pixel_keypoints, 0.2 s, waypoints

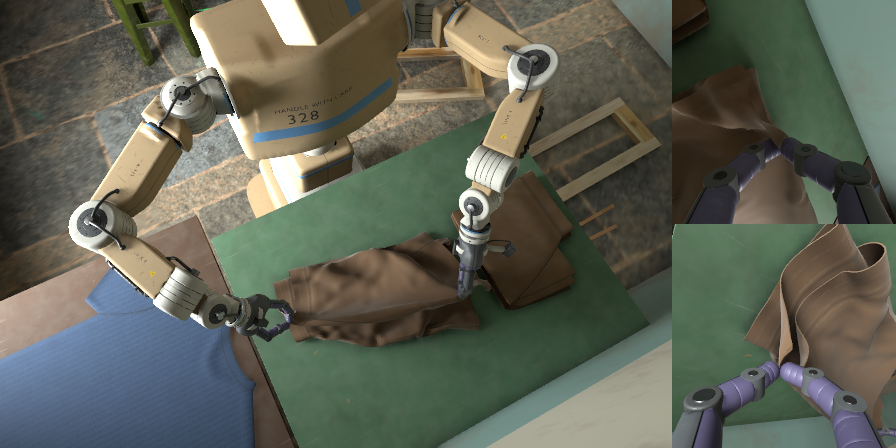R -112 223 1048, 56 28 78, 45 -89 -1, 0, tips 0 -12 145, 0 4 146. L 283 150 1018, 0 84 54, -14 54 -83, 0, tips 0 5 146, 0 -7 149. Base. Camera 1159, 1 -33 -94

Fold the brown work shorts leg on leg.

R416638509450653509455643508t500524487i500467477 L631546516624614514624606513t500475484i500541471 B500500500
